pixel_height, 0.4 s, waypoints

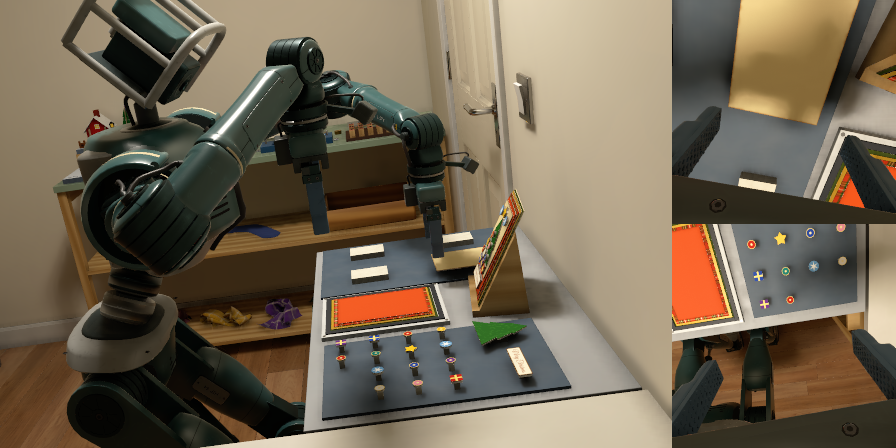R -68 293 1000, 0 100 2, 6 2 -100, 110. L 114 475 1320, -1 100 0, 0 0 -100, 102. Base. Camera 535, -4 30 95, 99 15 0

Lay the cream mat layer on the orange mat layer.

R318211242 L447235062500500500500 B500500500
